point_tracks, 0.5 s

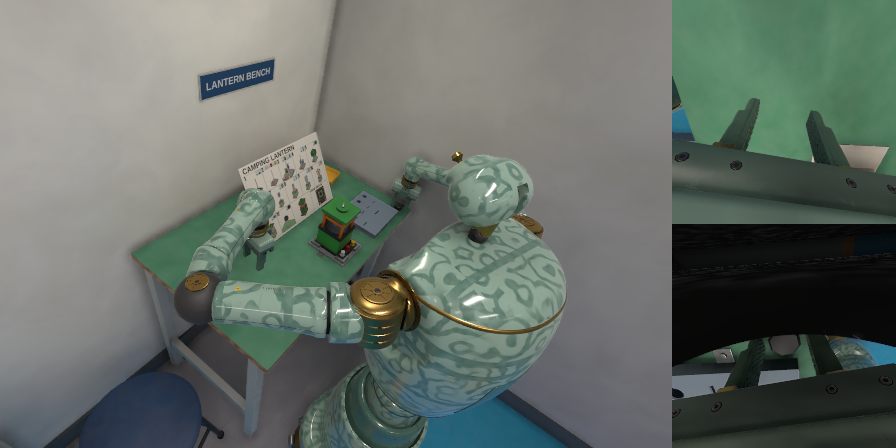R 279 -80 1507, -20 71 68, 88 43 -19, 46. L -237 101 978, -20 71 67, -69 -59 42, 54. Base. Camera 923, 20 -71 -67
0: (407.3, 183.7, 1.426)
1: (391.2, 201.8, 1.513)
2: (404.9, 208.1, 1.501)
10: (254.0, 228.9, 0.897)
11: (245.0, 250.1, 0.993)
12: (260.1, 266.4, 0.962)
base: (0.000, 0.000, 0.000)

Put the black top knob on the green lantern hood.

0: (407.3, 183.6, 1.426)
1: (393.1, 202.7, 1.512)
2: (402.9, 207.1, 1.503)
